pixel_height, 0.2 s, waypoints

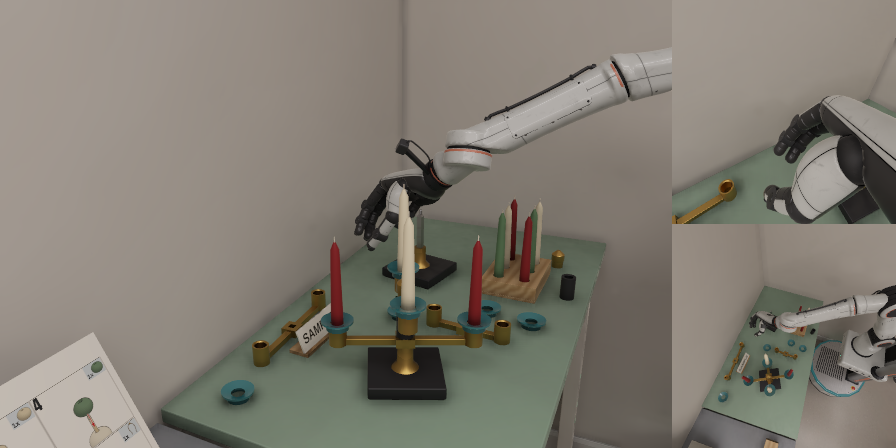R 56 475 1215, -53 84 -9, -21 -2 98, 45, tips 21 34 176, 33 99 178, 9 100 177, -14 57 94, -30 55 85. Base. Camera 627, -1 34 94, 100 3 0

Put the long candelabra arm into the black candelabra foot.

R349250123501495498501t500499500i500500500m500500500r500500501l501500501
